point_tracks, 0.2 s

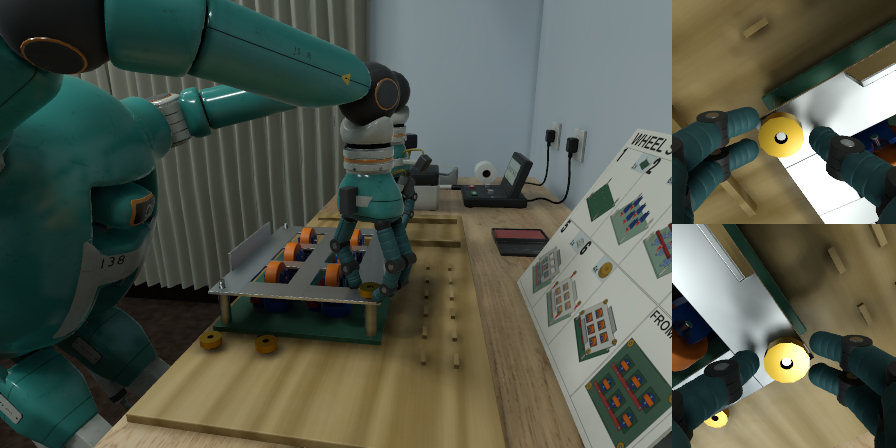R 43 76 565, 3 96 28, 72 18 -67, 32, tips 0 -25 145, 12 24 146, -12 24 146. L 103 -4 823, 5 96 28, -72 23 -65, 32, tips 0 25 145, 12 -24 147, -12 -24 146. Base. Camera 1083, -4 -96 -29
0: (367.8, 191.3, 0.531)
1: (353.5, 276.6, 0.583)
2: (384.3, 287.3, 0.548)
3: (0.000, -0.025, 0.145)
4: (0.012, 0.024, 0.146)
5: (-0.012, 0.024, 0.146)
10: (388.8, 157.1, 0.789)
11: (380.6, 223.8, 0.806)
12: (398.2, 217.6, 0.840)
13: (0.000, 0.025, 0.145)
14: (0.012, -0.024, 0.147)
15: (-0.012, -0.024, 0.146)
base: (0.000, 0.000, 0.000)

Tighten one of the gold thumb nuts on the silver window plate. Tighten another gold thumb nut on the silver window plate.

0: (367.5, 191.9, 0.531)
1: (348.3, 280.8, 0.572)
2: (388.2, 283.9, 0.559)
4: (0.012, 0.025, 0.146)
10: (389.1, 157.1, 0.790)
11: (387.3, 224.6, 0.800)
12: (392.1, 216.9, 0.848)
14: (0.012, -0.023, 0.147)
